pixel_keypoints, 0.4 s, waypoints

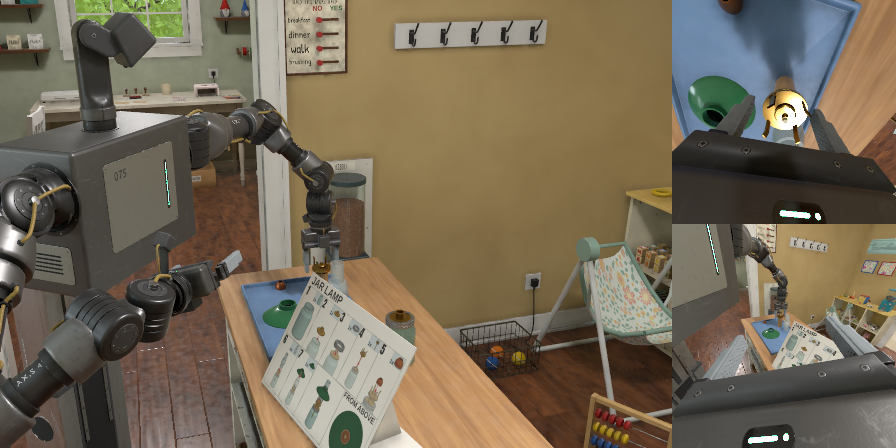R -230 73 1187, 24 -26 93, 93 -23 -30, 110. L -45 130 2047, 1 94 33, 96 -10 27, 78. Camera 1712, -1 -94 -34

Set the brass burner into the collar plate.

R339596500 L484507500494560497475564503
